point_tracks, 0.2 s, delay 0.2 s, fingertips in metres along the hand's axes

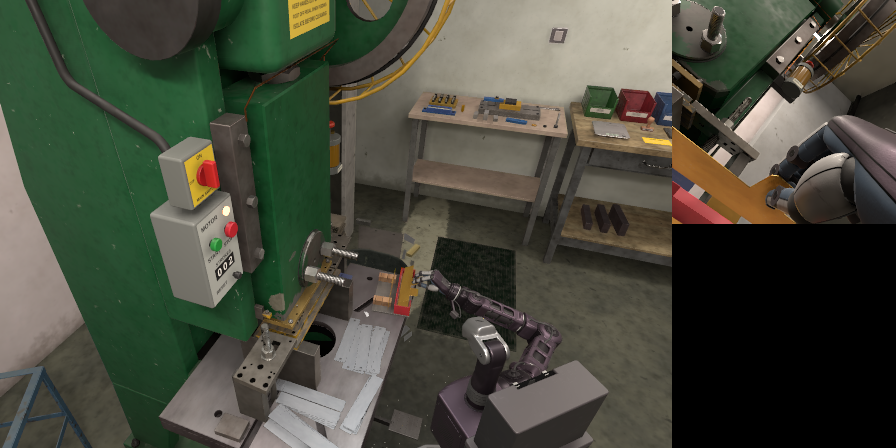R 281 203 1526, -88 7 47, -29 -87 -41, 0, tips 12 36 104, 20 42 105, 5 44 104, -8 36 47, -19 35 42. Base. Camera 1866, 0 -82 -57
0: (449.0, 280.6, 1.469)
1: (415.4, 283.0, 1.530)
2: (414.2, 278.4, 1.521)
3 thumb: (0.012, 0.036, 0.104)
4 index: (0.020, 0.042, 0.105)
5 middle: (0.005, 0.044, 0.104)
6 ring: (-0.008, 0.036, 0.047)
7 little: (-0.019, 0.035, 0.042)
base: (0.000, 0.000, 0.000)

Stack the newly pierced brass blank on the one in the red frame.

0: (447.9, 286.9, 1.484)
1: (414.7, 289.0, 1.545)
2: (413.5, 284.4, 1.537)
3 thumb: (0.018, 0.069, 0.082)
4 index: (0.013, 0.021, 0.093)
5 middle: (0.003, 0.029, 0.094)
6 ring: (-0.008, 0.035, 0.047)
7 little: (-0.018, 0.035, 0.043)
